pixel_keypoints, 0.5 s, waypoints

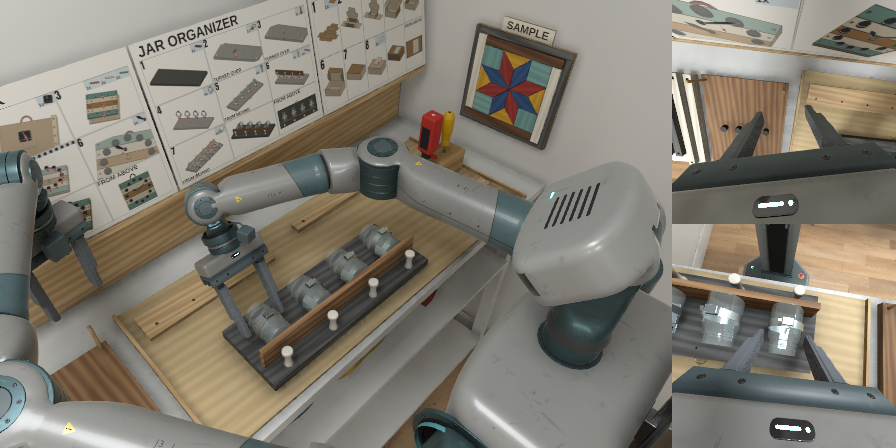R -148 188 993, 35 87 34, -70 48 -52, 74. L -456 125 866, 0 73 68, 51 -59 63, 77. Base. Camera 887, 0 -73 -68

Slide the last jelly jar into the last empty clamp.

R393516446435577456397618454 L212534500261578500215634500 B500500500
